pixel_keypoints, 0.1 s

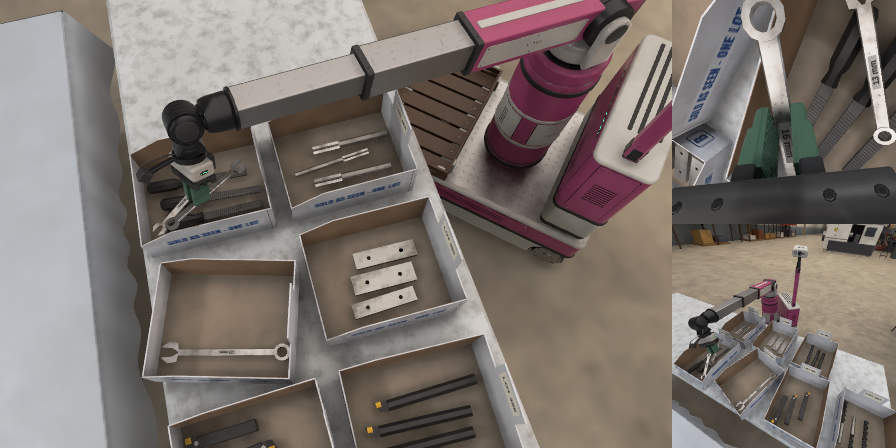R -306 -64 1148, -1 75 66, -70 -48 53, 15. Camera 1187, -1 -38 -93

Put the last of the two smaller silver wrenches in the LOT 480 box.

R353359530366433525360429518
